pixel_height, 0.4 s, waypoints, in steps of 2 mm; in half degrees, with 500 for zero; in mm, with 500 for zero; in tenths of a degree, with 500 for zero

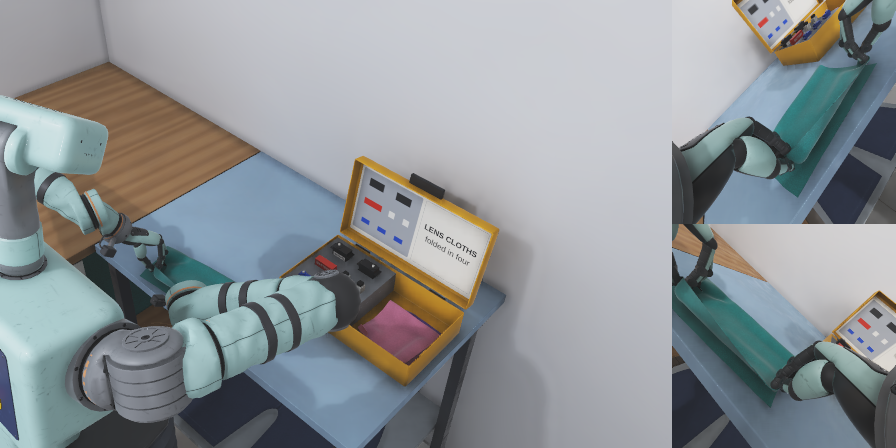R -177 1084 962, -5 98 19, 50 -14 86, 0, tips 11 47 100, 18 38 102, 3 46 104. L -335 1084 1087, 8 99 -11, -83 0 -56, 0, tips 10 -38 104, 18 -45 105, 3 -49 105. Base. Camera 1910, 4 65 76, 100 -6 0

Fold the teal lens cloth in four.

R218313413500501500547t504456503i499533502m501513501 L152267413500500500528t504520501i500486501m501490500 B500500500
